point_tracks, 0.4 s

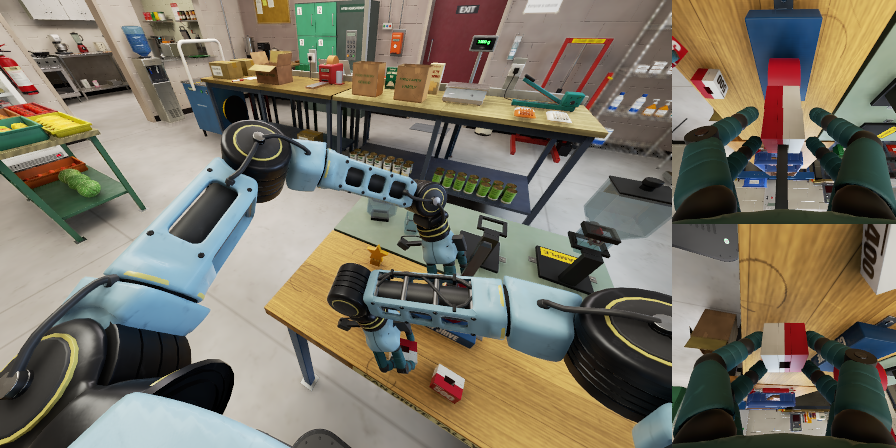R 139 268 477, 51 72 47, 24 -64 73, 36, tips 18 -25 130, 19 27 131, -19 26 131, -19 -26 131. L 266 131 510, 45 82 34, 53 -55 65, 51, tips 18 34 130, 19 -34 131, -19 -33 131, -19 33 131. Base. Camera 1345, 0 -75 -66
0: (376.3, 319.8, 0.421)
1: (400.1, 363.5, 0.457)
2: (400.8, 335.8, 0.497)
3: (0.018, -0.025, 0.130)
4: (0.019, 0.027, 0.131)
5: (-0.019, 0.026, 0.131)
6: (-0.019, -0.026, 0.131)
10: (436.2, 238.1, 0.469)
11: (454.6, 269.5, 0.533)
12: (448.7, 292.1, 0.487)
13: (0.018, 0.034, 0.130)
14: (0.019, -0.034, 0.131)
15: (-0.019, -0.033, 0.131)
16: (-0.019, 0.033, 0.131)
base: (0.000, 0.000, 0.000)

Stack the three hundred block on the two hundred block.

0: (383.9, 318.3, 0.382)
1: (410.8, 349.7, 0.439)
2: (403.9, 328.6, 0.470)
3: (0.018, -0.010, 0.126)
4: (0.019, 0.004, 0.123)
5: (-0.019, 0.002, 0.123)
6: (-0.019, -0.003, 0.123)
10: (415.8, 222.4, 0.485)
11: (437.4, 255.9, 0.550)
12: (418.9, 280.6, 0.495)
13: (0.018, 0.047, 0.131)
14: (0.019, -0.048, 0.131)
15: (-0.019, -0.047, 0.131)
16: (-0.019, 0.047, 0.131)
